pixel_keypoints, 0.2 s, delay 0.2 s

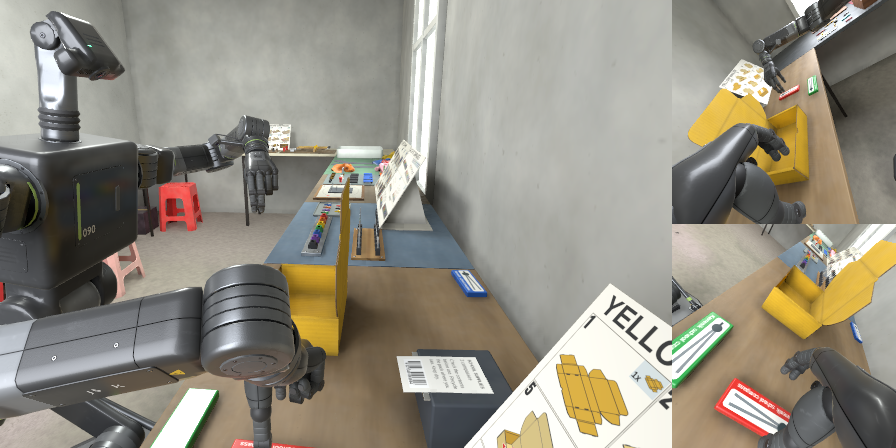R -70 232 469, 0 96 29, 14 -29 95, 80, tips 15 -1 125, 23 94 125, 6 94 125, -10 41 66, -21 39 59. L -195 -44 965, 5 99 12, -27 -10 96, 60, tips 15 -9 124, 23 -84 126, 6 -84 125, -10 -40 66, -21 -39 59. Base. Camera 421, 0 -96 -28

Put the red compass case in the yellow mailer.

R437663495430845496452754489t500500500i500499500m500500500r500500500l500500500 L417398500419471504422474496t500500500i500500500m500501500r500500500l500500500 B500500500
